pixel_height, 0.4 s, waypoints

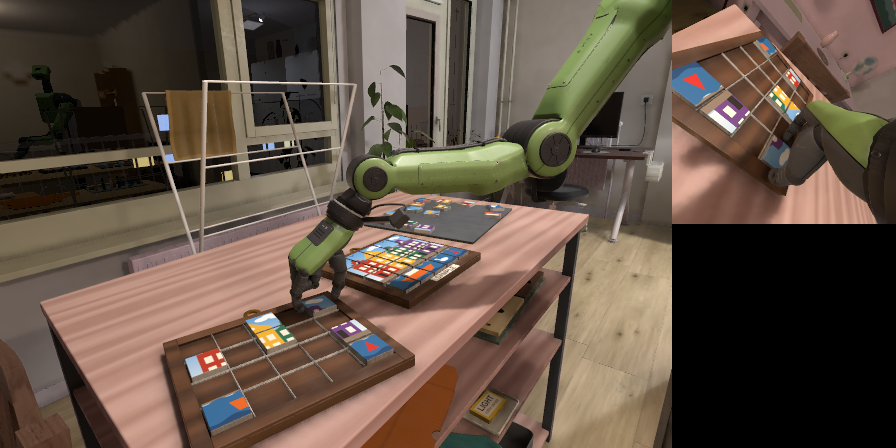R -45 300 571, -7 97 24, -85 7 -52, 33, tips 15 13 124, 15 80 125, 7 43 74, -10 40 66. Base. Camera 335, -1 29 96, 100 5 0

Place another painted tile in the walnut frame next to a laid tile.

R316290049500500500501t500500500i500500500m500500500r500500500
